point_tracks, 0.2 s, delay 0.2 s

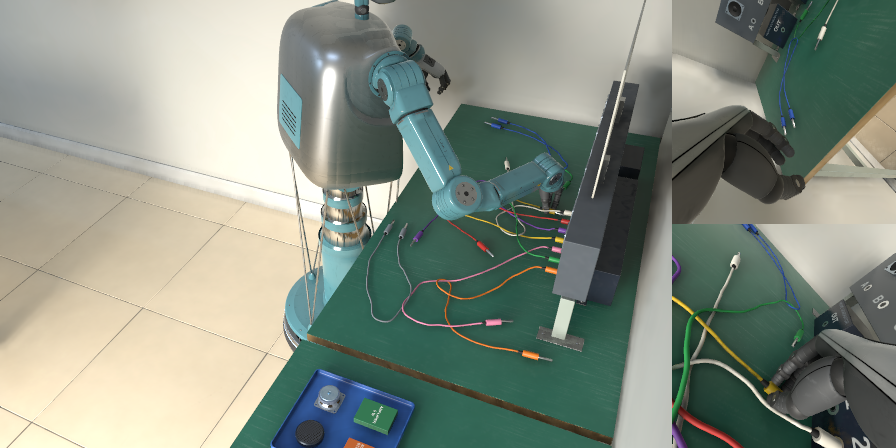R 603 -47 1789, 12 78 62, 57 -56 60, 8, tips 15 36 125, 21 58 126, 4 58 126. L 334 -460 2149, 16 53 83, -93 -19 31, 25, tips 15 -27 124, 21 -66 125, 4 -67 125. Base. Camera 1114, -4 -78 -62
0: (551.5, 171.2, 1.715)
1: (545.7, 209.0, 1.781)
2: (549.2, 203.7, 1.797)
3: (0.015, 0.036, 0.125)
4: (0.021, 0.058, 0.126)
5: (0.004, 0.058, 0.126)
10: (431.7, 61.8, 2.049)
11: (426.6, 87.3, 2.156)
12: (439.4, 88.9, 2.142)
13: (0.015, -0.027, 0.124)
14: (0.021, -0.066, 0.125)
15: (0.004, -0.067, 0.125)
base: (0.000, 0.000, 0.000)

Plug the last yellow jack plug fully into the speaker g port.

0: (554.3, 152.3, 1.665)
1: (548.8, 191.1, 1.733)
2: (551.4, 187.2, 1.745)
3: (0.017, 0.054, 0.118)
4: (0.020, 0.045, 0.121)
5: (0.004, 0.052, 0.123)
10: (431.7, 61.8, 2.049)
11: (426.6, 87.2, 2.155)
12: (439.3, 88.8, 2.142)
14: (0.021, -0.067, 0.125)
